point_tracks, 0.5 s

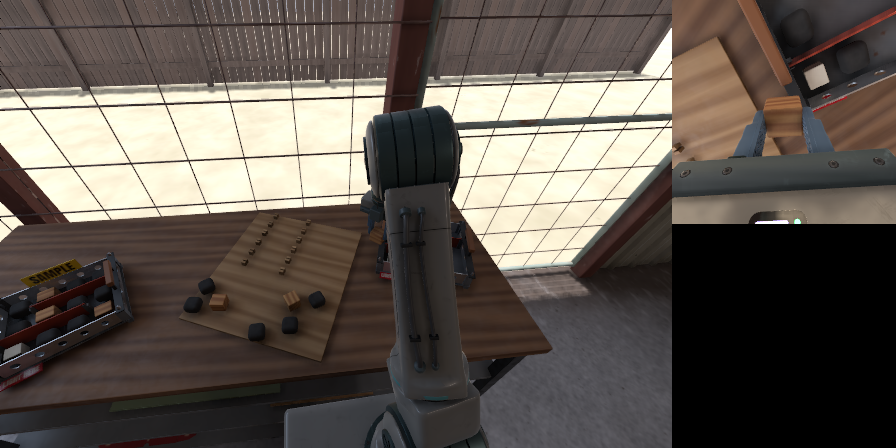R 126 25 815, 0 74 67, 84 37 -41, 38. Base. Camera 1565, 0 -74 -68
0: (382.2, 199.0, 0.734)
1: (368.8, 227.6, 0.827)
2: (386.4, 235.1, 0.803)
base: (0.000, 0.000, 0.000)

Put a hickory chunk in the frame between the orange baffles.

0: (422.8, 194.4, 0.777)
1: (405.6, 224.3, 0.861)
2: (423.6, 227.0, 0.852)
